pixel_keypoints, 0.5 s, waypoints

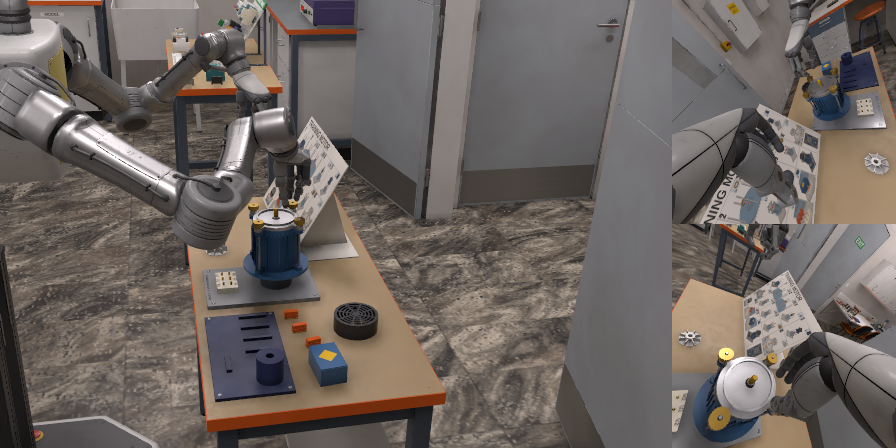R -109 -62 1785, -3 90 43, 36 -39 85, 28, tips 15 29 134, 25 73 136, 7 73 135, -11 44 71. L -224 -257 2054, -4 90 43, -78 -30 55, 18, tips 16 -27 122, 17 -75 123, 7 -47 80, -11 -43 71. Base. Camera 963, 4 -90 -43

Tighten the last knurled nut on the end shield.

R465406496461485494467471499t500500500i500501500m500501500r500500500 L416291500t500500500i500500500m500500500r500500500 B500500500
